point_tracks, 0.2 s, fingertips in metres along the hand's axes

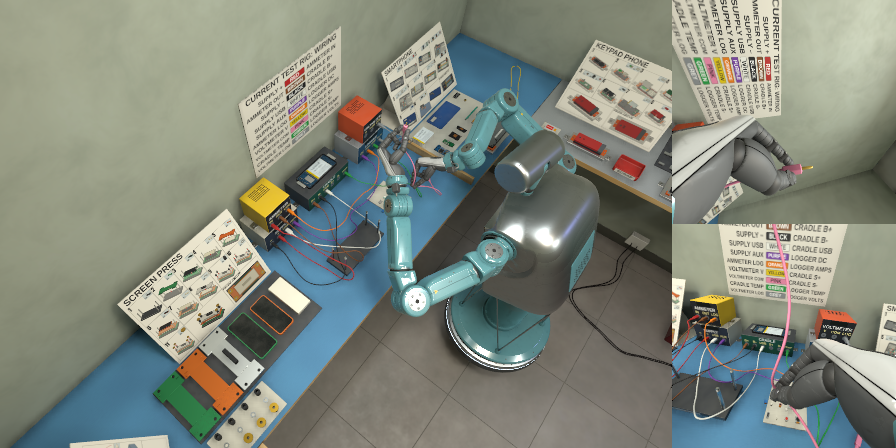R 272 -138 1593, -43 75 50, -65 -64 41, 0, tips 16 42 125, 17 51 126, 6 45 63. L 195 -274 1348, 48 -84 -24, 72 54 -44, 0, tips 10 -34 124, 16 -55 126, 6 -44 64. Base. Camera 1474, -1 -53 -85
0: (432.0, 154.7, 1.533)
1: (415.5, 185.1, 1.589)
2: (411.4, 181.6, 1.597)
3 thumb: (0.016, 0.042, 0.125)
4 index: (0.017, 0.051, 0.126)
5 middle: (0.006, 0.045, 0.063)
10: (380.8, 165.3, 1.376)
11: (404.2, 131.2, 1.343)
12: (398.8, 128.1, 1.352)
13 thumb: (0.010, -0.034, 0.124)
14 index: (0.016, -0.055, 0.126)
15 middle: (0.006, -0.044, 0.064)
base: (0.000, 0.000, 0.000)

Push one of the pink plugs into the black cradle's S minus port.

0: (433.9, 151.0, 1.541)
1: (417.3, 181.2, 1.597)
2: (413.2, 177.7, 1.605)
3 thumb: (0.016, 0.054, 0.120)
4 index: (0.018, 0.038, 0.120)
10: (380.1, 166.8, 1.386)
11: (401.2, 131.7, 1.365)
12: (395.7, 129.4, 1.375)
13 thumb: (0.013, -0.043, 0.122)
14 index: (0.018, -0.045, 0.122)
